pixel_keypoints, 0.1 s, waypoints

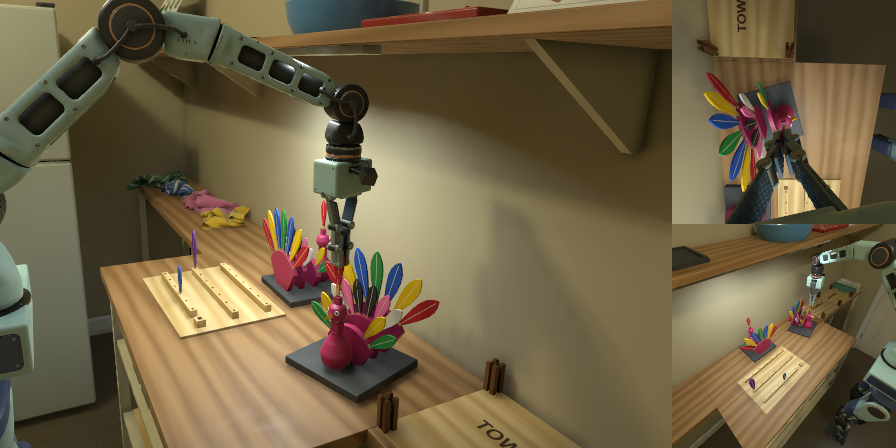R 8 59 1003, -3 96 28, -69 18 -70, 3. Base. Camera 1436, 3 -96 -27

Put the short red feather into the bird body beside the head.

R505457503506548499500551503 B500500500
